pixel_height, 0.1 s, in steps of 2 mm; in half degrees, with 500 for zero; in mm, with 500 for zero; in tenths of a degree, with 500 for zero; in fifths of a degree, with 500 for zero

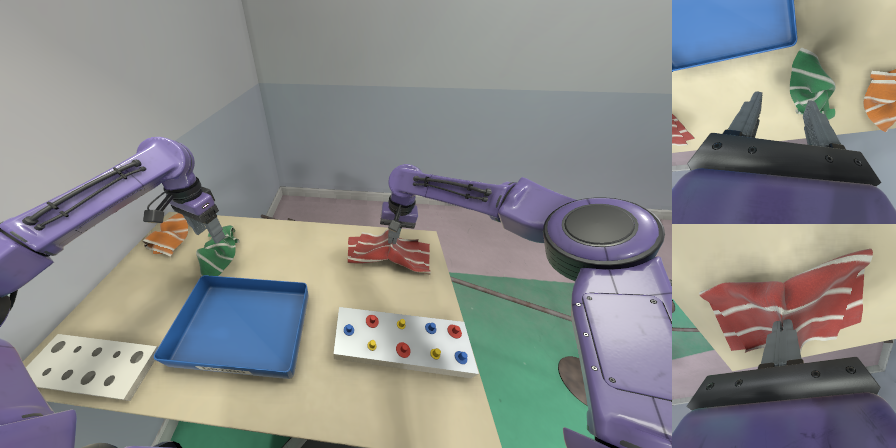R 177 518 471, 1 100 0, -98 1 20, 2. L -334 426 408, 0 100 0, -90 0 43, 59. Base. Head 3 44. Camera 1397, 0 70 72, 100 0 0

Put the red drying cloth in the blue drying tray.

R392238438500500500498 L208232485 B500500500
